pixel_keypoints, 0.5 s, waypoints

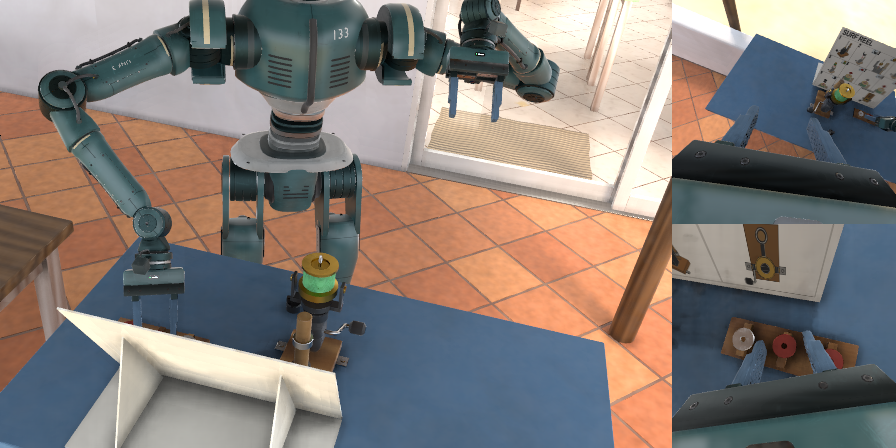R -343 206 1336, 3 100 0, -98 3 -21, 52. L 259 -209 1312, -10 97 -21, -99 -10 1, 68. Base. Camera 970, 9 -83 -56

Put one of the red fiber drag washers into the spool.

R319565499330658496312659502 L640245500 B500500500
